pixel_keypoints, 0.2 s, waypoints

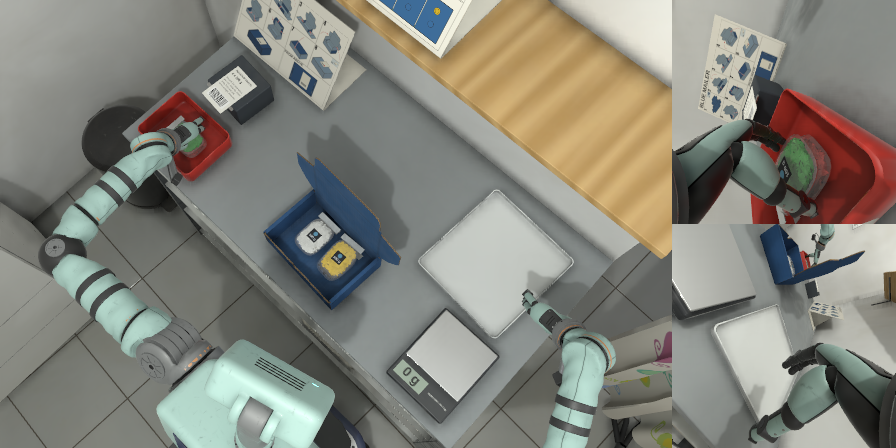R 438 186 1397, 33 -1 95, -72 -65 24, 76, tips 13 -5 104, 18 84 105, 4 84 105. L -365 -210 1635, -22 3 98, -69 70 -18, 74, tips 12 4 105, 18 -83 106, 3 -83 105. Base. Camera 1511, -3 -32 -95

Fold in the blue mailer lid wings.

R704642500723651501689609499t500500500i500501500m500500500 L352359499337392499367351499t500500500i500500500m500499500 B500500500
